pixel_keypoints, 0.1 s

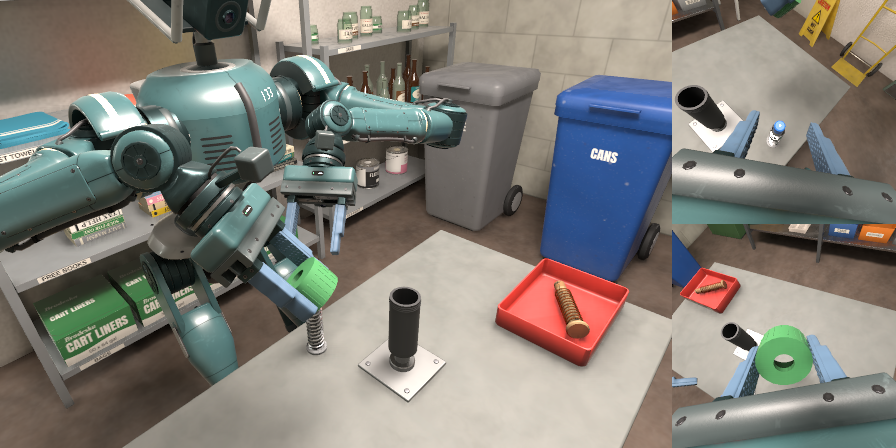R -28 70 469, 72 65 23, -17 49 -86, 57. L -36 31 645, -11 95 -30, -98 -6 19, 60. Base. Camera 537, -4 -87 -50

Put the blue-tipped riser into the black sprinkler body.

R388486500479568492466625509 L485423501456530498495534504 B500500500
